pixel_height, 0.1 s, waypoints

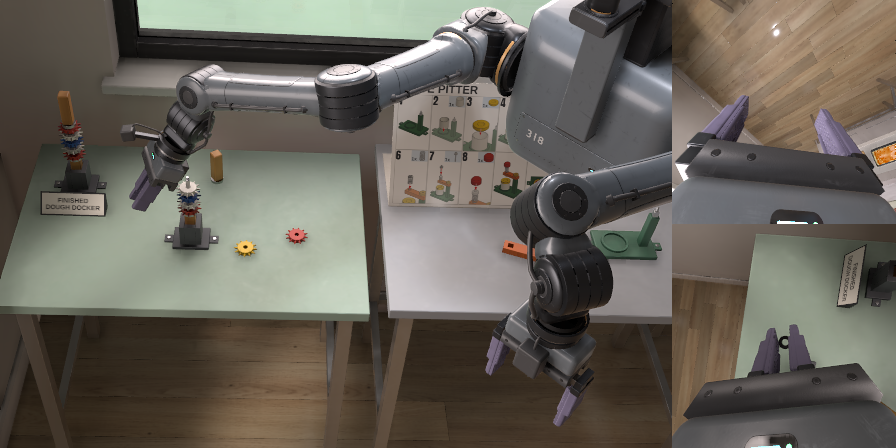R -297 1227 1231, -50 85 -17, -33 0 94, 17. L 308 929 632, 0 100 0, 72 0 -69, 94. Base. Camera 1390, 5 72 70, 100 -7 0

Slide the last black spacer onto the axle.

R177169206501501499494 L528386461 B500500500
